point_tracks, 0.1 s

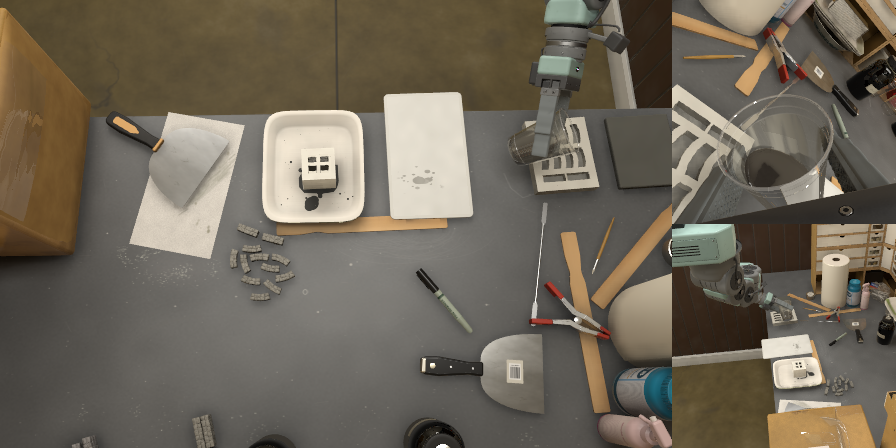R 353 -127 952, -10 96 25, -55 16 -82, 69. Camera 981, -1 -27 -96
0: (559.5, 73.2, 0.922)
1: (551.7, 145.7, 0.988)
2: (538.8, 148.2, 0.915)

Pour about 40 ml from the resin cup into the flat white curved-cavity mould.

0: (558.5, 76.6, 0.928)
1: (547.4, 147.8, 0.997)
2: (541.9, 151.8, 0.919)
